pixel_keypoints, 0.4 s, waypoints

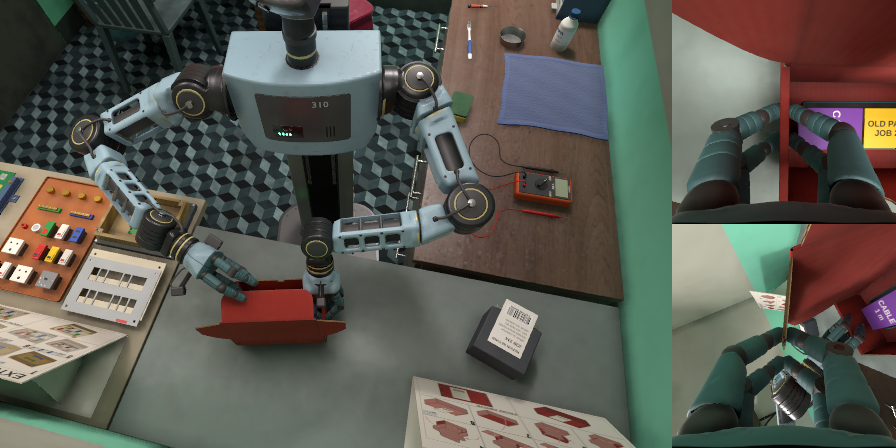R -180 130 843, 84 54 -5, 1 8 100, 0, tips 18 -5 130, 19 7 130, -19 4 130, -19 -5 130. L -28 204 999, 4 79 61, -100 4 1, 3, tips 18 10 129, 19 -9 129, -19 -9 129, -19 10 129. Base. Camera 1834, -3 -47 -88

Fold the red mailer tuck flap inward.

R369560557413602537414605535t500528481i500463471m500461466r500537468 L484572500484626500491626500t500480489i500533477m500533477r500465475
